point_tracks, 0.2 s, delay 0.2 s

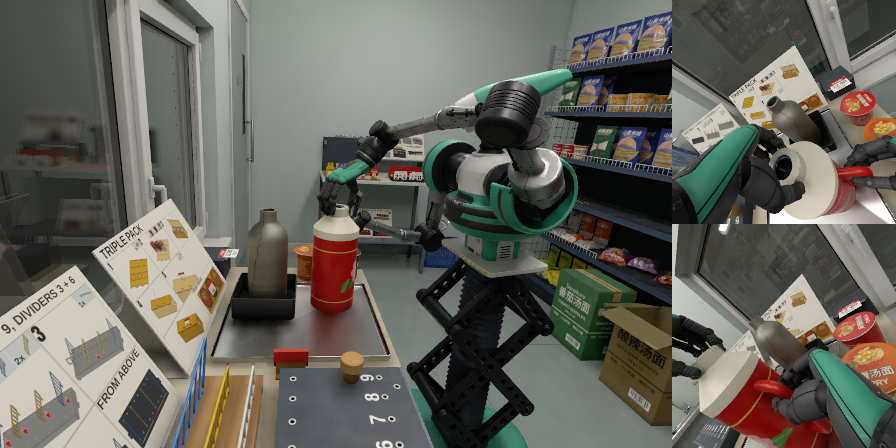R -4 51 1110, 8 41 -91, -99 -3 -10, 8, tips 15 34 125, 21 56 126, 4 56 125, -13 57 122, -28 59 109. L 7 -40 997, -6 96 28, 95 -3 31, 49, tips 23 -18 124, 20 -82 125, 3 -81 125, -12 -72 121, -27 -75 110. Base. Camera 519, 6 -96 -28
0: (330.8, 223.7, 1.220)
1: (338.3, 240.4, 1.112)
2: (329.0, 240.2, 1.109)
3: (0.015, 0.034, 0.125)
4: (0.021, 0.056, 0.126)
5: (0.004, 0.056, 0.125)
6: (-0.013, 0.057, 0.122)
7: (-0.028, 0.059, 0.109)
10: (340.6, 162.3, 0.964)
11: (349.8, 207.7, 1.008)
12: (325.0, 208.1, 0.986)
13: (0.023, -0.018, 0.124)
14: (0.020, -0.082, 0.125)
15: (0.003, -0.081, 0.125)
16: (-0.012, -0.072, 0.121)
17: (-0.027, -0.075, 0.110)
base: (0.000, 0.000, 0.000)

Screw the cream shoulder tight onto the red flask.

0: (330.1, 223.7, 1.219)
1: (336.4, 240.4, 1.111)
2: (329.6, 240.2, 1.109)
3: (0.015, 0.045, 0.122)
4: (0.021, 0.057, 0.126)
7: (-0.028, 0.058, 0.110)
10: (341.0, 162.9, 0.964)
11: (348.2, 208.4, 1.003)
12: (328.4, 208.5, 0.991)
13: (0.009, -0.059, 0.109)
14: (0.021, -0.052, 0.118)
15: (0.005, -0.063, 0.121)
16: (-0.012, -0.069, 0.121)
